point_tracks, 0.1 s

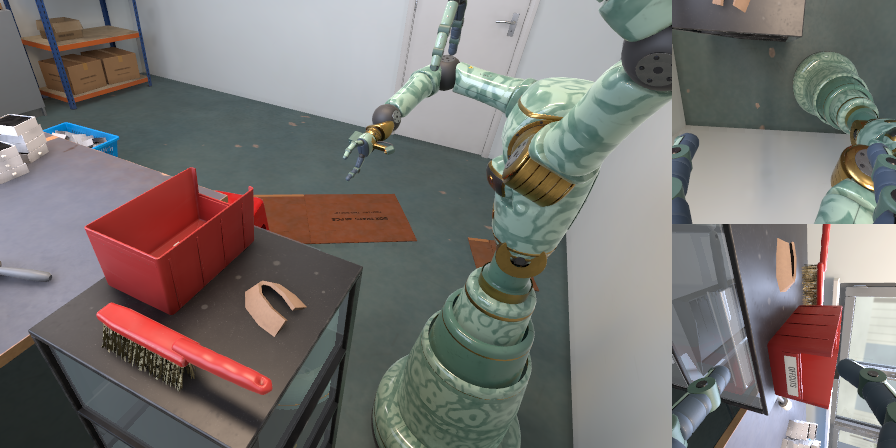R 25 -122 838, -54 71 -45, -10 -58 -81, 56, tips 0 -34 96, 0 33 97. L 131 -203 470, -7 81 58, 42 -50 75, 83, tips 0 50 96, 0 -49 97. Camera 720, 8 -81 -58
0: (374.5, 131.6, 0.891)
1: (348.1, 177.8, 0.868)
2: (345.3, 153.0, 0.807)
3: (0.000, -0.034, 0.096)
4: (0.000, 0.033, 0.097)
10: (472.1, -71.4, 0.400)
11: (452.6, 46.4, 0.508)
12: (434.1, 61.8, 0.431)
13: (0.000, 0.050, 0.096)
14: (0.000, -0.049, 0.097)

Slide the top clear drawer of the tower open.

0: (368.3, 154.0, 0.916)
1: (340.0, 194.8, 0.874)
2: (339.5, 167.4, 0.820)
10: (472.2, -71.4, 0.400)
11: (452.6, 46.4, 0.508)
12: (434.1, 61.8, 0.431)
